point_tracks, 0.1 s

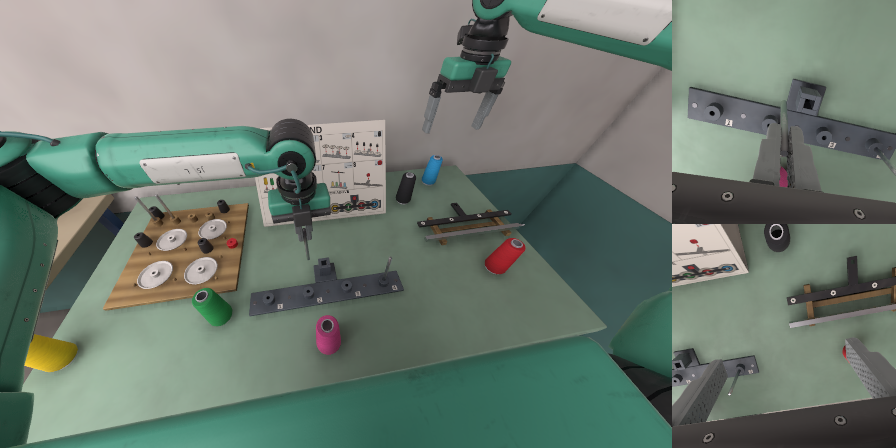R 261 -222 500, 0 67 74, 99 -12 11, 110. L -70 23 502, -1 66 75, 97 -16 16, 7. Base. Camera 1323, 0 -67 -74
0: (477.0, 58.0, 0.411)
1: (424.3, 125.6, 0.493)
2: (478.5, 121.4, 0.507)
10: (297.6, 192.3, 0.412)
11: (309.7, 232.3, 0.504)
12: (297.7, 234.4, 0.500)
base: (0.000, 0.000, 0.000)

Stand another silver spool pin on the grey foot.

0: (477.1, 58.0, 0.411)
1: (424.4, 125.6, 0.493)
2: (478.6, 121.4, 0.507)
10: (325.0, 204.2, 0.401)
11: (331.2, 243.4, 0.492)
12: (322.2, 244.8, 0.489)
